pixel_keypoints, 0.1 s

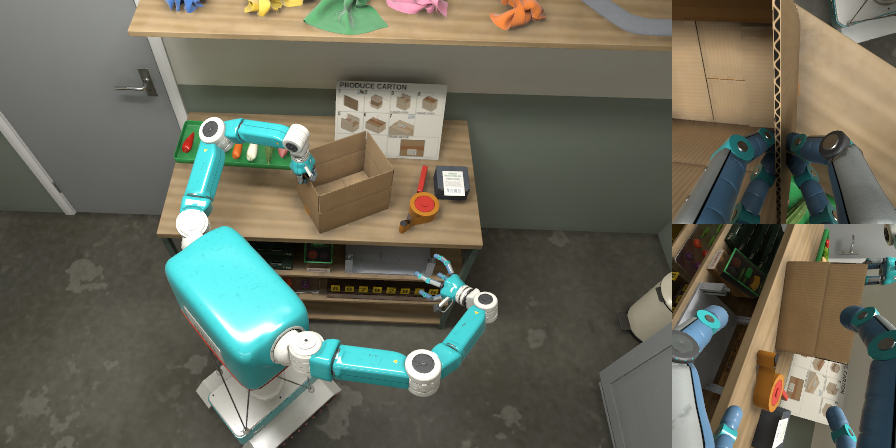R 296 161 1650, -63 -37 68, 33 -92 -20, 110, tips 0 -62 123, 62 0 123, 0 62 123, -62 0 124. L -102 -156 1800, 10 50 86, -31 83 -45, 2, tips 0 8 121, 8 0 123, 0 -7 123, -9 0 123. Base. Camera 1642, 0 -54 -84

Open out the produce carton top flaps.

R622601500583604500600544499t500500500i500500500m500500500r500500500 L457394504462429505464425502t500487492i476500483m500522484r524500484 B500500500
